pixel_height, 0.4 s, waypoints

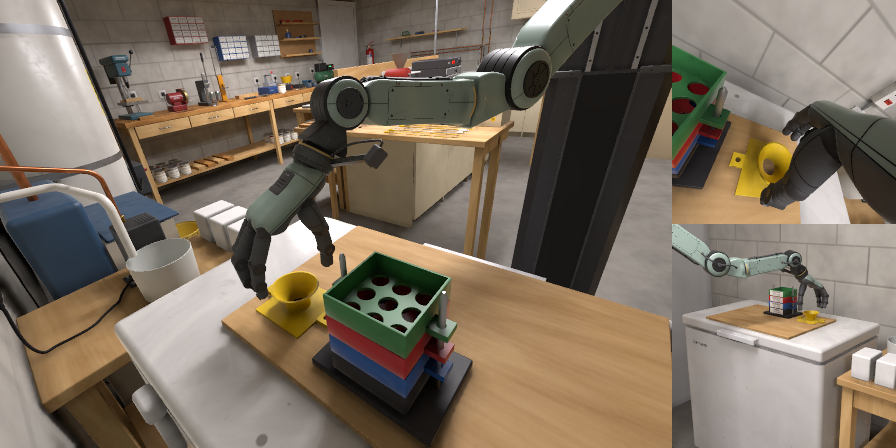R -95 287 399, 0 100 0, -85 0 -53, 97, tips 20 -2 148, 27 114 150, 5 114 150, -16 115 145. Camera 373, -5 46 88, 100 10 0

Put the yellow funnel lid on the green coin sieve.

R297289049500500500484t500510500i500493500m500492500r500490500
